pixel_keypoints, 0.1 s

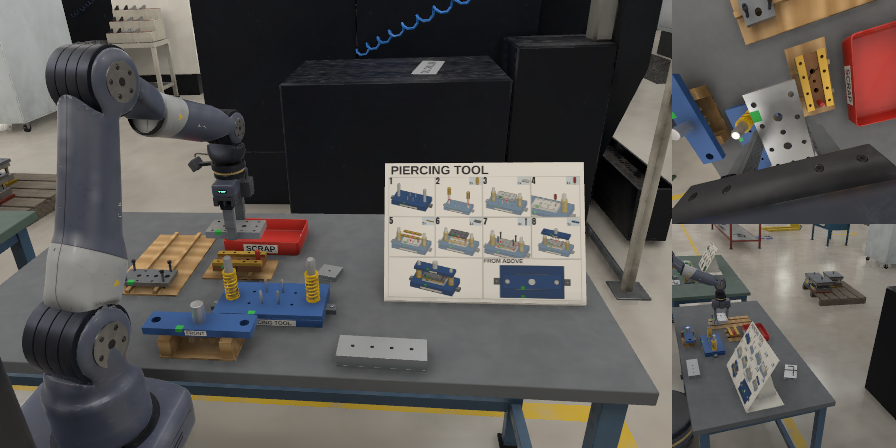R -218 7 1146, 4 90 43, 11 -44 89, 60. Base. Camera 650, -4 -90 -43

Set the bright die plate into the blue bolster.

R406426462408517467416495461 B500500500
